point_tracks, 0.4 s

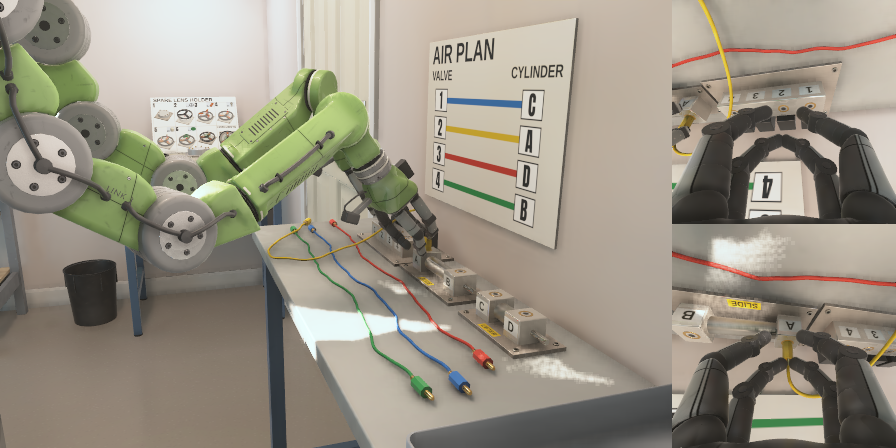R 144 26 946, 53 71 45, -46 -20 86, 27, tips 18 -21 146, 18 21 146, -18 13 147, -18 -4 147. L 86 -44 1110, 50 83 26, -10 -25 96, 26, tips 18 21 146, 18 -21 147, -18 -6 145, -18 3 144. Base. Camera 321, -1 -97 -24
0: (384.4, 185.8, 0.892)
1: (427.0, 241.0, 0.926)
2: (411.0, 234.8, 0.967)
3: (0.018, -0.021, 0.146)
4: (0.018, 0.021, 0.146)
5: (-0.018, 0.013, 0.147)
6: (-0.018, -0.004, 0.147)
10: (348.4, 149.6, 1.079)
11: (375.8, 198.6, 1.132)
12: (379.7, 203.3, 1.088)
13: (0.018, 0.021, 0.146)
14: (0.018, -0.021, 0.147)
15: (-0.018, -0.006, 0.145)
16: (-0.018, 0.003, 0.144)
base: (0.000, 0.000, 0.000)

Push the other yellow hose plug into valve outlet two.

0: (385.9, 193.2, 0.896)
1: (426.7, 249.6, 0.929)
2: (410.7, 243.2, 0.969)
4: (0.018, 0.022, 0.146)
5: (-0.018, -0.034, 0.111)
6: (-0.018, 0.040, 0.108)
10: (349.3, 150.0, 1.080)
11: (376.6, 199.0, 1.133)
12: (380.5, 203.7, 1.089)
15: (-0.018, 0.034, 0.115)
16: (-0.018, -0.036, 0.113)
